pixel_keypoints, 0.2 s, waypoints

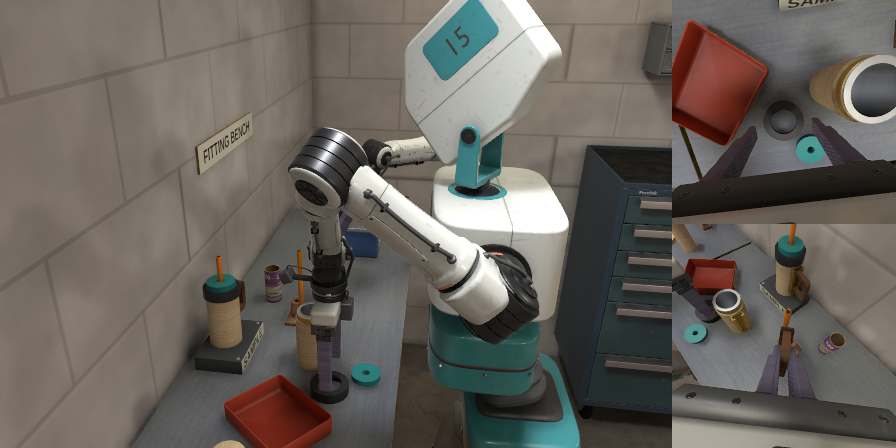R -26 62 1326, -47 88 4, -53 -32 78, 12. L -11 286 1104, 1 92 39, 16 -39 91, 95. Base. Camera 748, -1 -92 -39

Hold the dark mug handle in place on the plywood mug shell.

R511476507493545490486541480 L493635500498687500488740500 B500500500
